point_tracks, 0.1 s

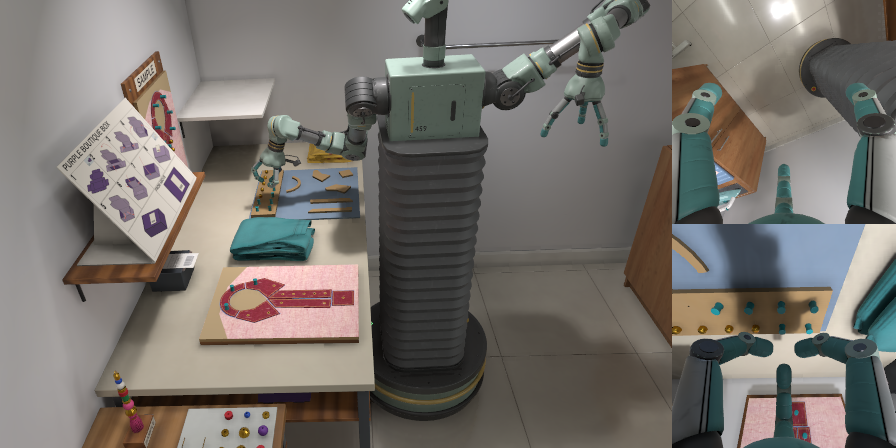R -260 -153 2013, -27 81 52, -50 35 -80, 26, tips 0 -22 133, 18 11 132, -18 10 132. L 628 -244 1393, 5 83 55, -100 5 2, 142, tips 0 82 147, 71 -41 147, -71 -41 147. Base. Camera 1073, -5 -84 -55
0: (272.8, 154.6, 1.950)
1: (269.7, 180.7, 2.032)
2: (262.3, 184.2, 1.995)
3: (0.000, -0.022, 0.133)
4: (0.018, 0.011, 0.132)
5: (-0.018, 0.010, 0.132)
10: (584.8, 84.8, 1.327)
11: (544.1, 131.3, 1.394)
12: (606.7, 128.1, 1.391)
13: (0.000, 0.082, 0.147)
14: (0.071, -0.041, 0.147)
15: (-0.071, -0.041, 0.147)
base: (0.000, 0.000, 0.000)

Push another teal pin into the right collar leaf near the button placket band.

0: (279.8, 153.3, 2.030)
1: (275.3, 178.1, 2.111)
2: (268.5, 181.3, 2.074)
5: (-0.018, 0.010, 0.131)
10: (584.8, 84.9, 1.327)
11: (544.1, 131.3, 1.394)
12: (606.6, 128.1, 1.391)
